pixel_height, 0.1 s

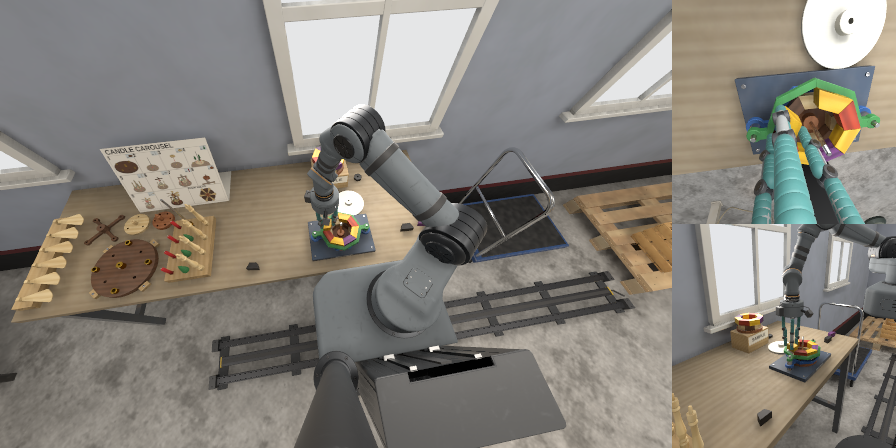R -39 827 441, 0 100 -1, 68 0 73, 40. Base. Camera 939, 0 89 46, 100 0 0

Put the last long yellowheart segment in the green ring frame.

R326221107500500500491
